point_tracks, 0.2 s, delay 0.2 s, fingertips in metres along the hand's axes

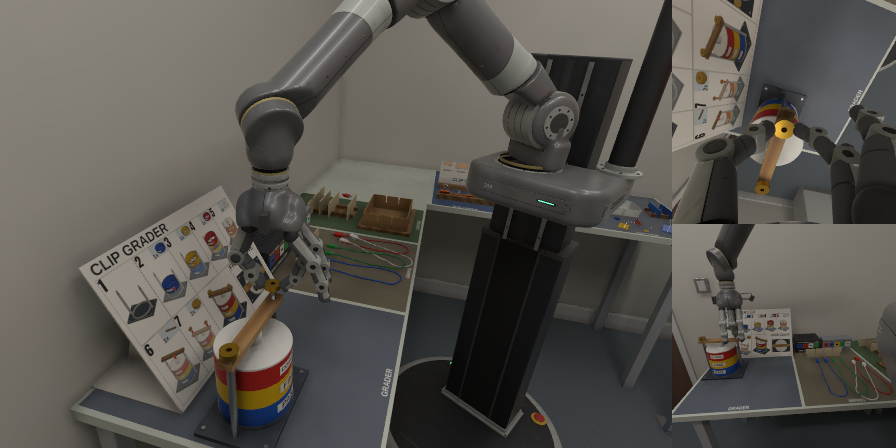R -112 98 696, -5 91 42, 100 6 -1, 23, tips 0 -24 175, 30 94 176, 0 22 177, -30 94 176. Base. Camera 601, 5 -91 -42
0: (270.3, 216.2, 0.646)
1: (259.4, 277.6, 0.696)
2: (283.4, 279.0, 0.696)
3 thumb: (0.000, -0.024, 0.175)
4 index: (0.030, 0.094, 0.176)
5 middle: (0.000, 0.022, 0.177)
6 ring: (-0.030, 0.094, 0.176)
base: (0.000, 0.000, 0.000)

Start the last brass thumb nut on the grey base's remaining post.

0: (270.8, 222.7, 0.651)
1: (263.8, 283.4, 0.701)
2: (279.5, 284.4, 0.701)
3 thumb: (0.000, -0.014, 0.172)
5 middle: (0.000, 0.007, 0.172)
